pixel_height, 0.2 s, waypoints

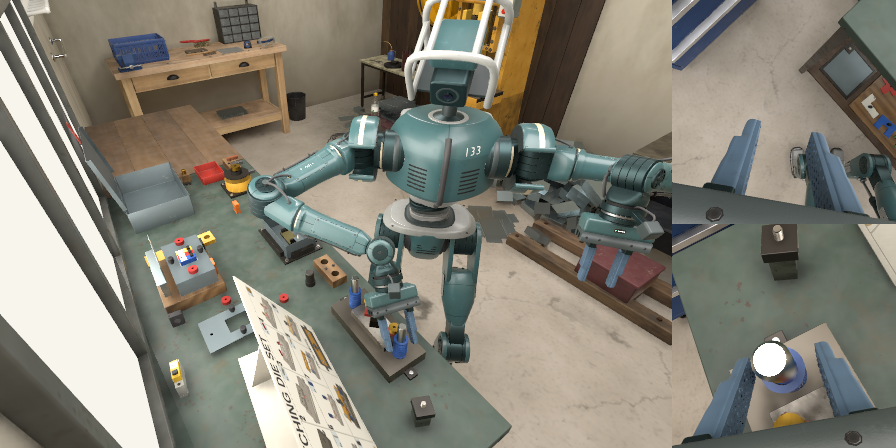R 125 711 488, 19 78 -59, -95 0 -31, 50. L 500 538 509, -11 95 -28, -93 1 38, 38. Base. Camera 788, -2 61 79, 100 3 0

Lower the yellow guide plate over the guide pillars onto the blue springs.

R401333106500501500500 L595276250501500500501 B500500499
